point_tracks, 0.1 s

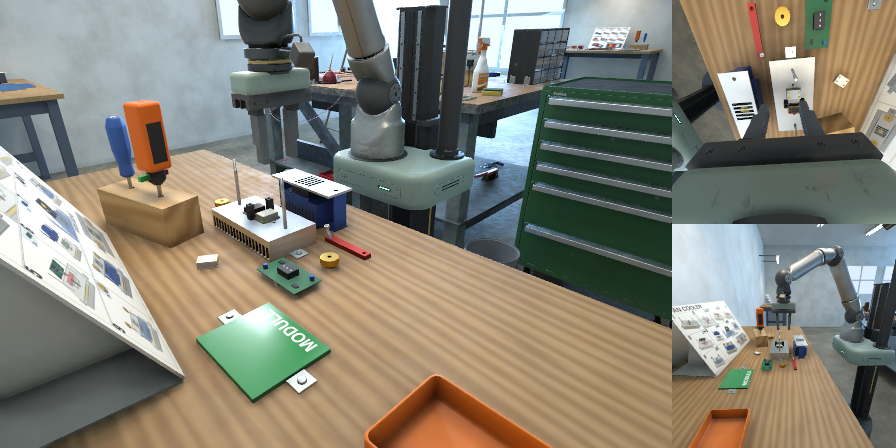R -91 -112 650, 2 91 42, -74 30 -60, 43. Base. Camera 321, -2 -91 -42
0: (269.6, 69.9, 0.600)
1: (292.6, 147.6, 0.669)
2: (259.6, 155.5, 0.631)
base: (0.000, 0.000, 0.000)

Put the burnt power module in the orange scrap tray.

0: (248.2, 81.0, 0.623)
1: (272.6, 154.9, 0.693)
2: (239.5, 163.0, 0.655)
